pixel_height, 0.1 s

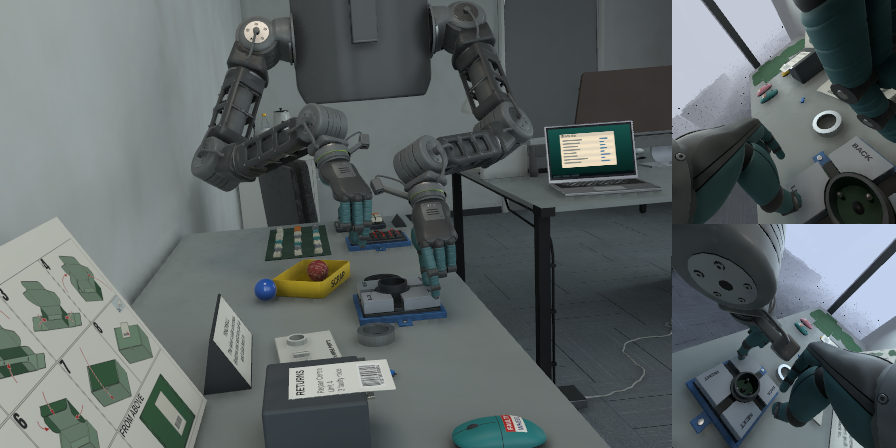R 18 261 1086, -1 100 0, 35 0 -94, 7, tips 15 31 124, 15 63 125, 6 43 74, -10 41 66. L 132 333 1016, 1 100 -1, -6 1 100, 35, tips 15 -13 124, 15 -81 125, 6 -44 72, -10 -41 64. Base. Camera 391, -2 21 98, 100 8 0

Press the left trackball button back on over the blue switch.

R357237130500500500499t500500500i500500500m500500500r500500500 L430289049500500500499t500500500i500501500m500500501r500500500 B500500500
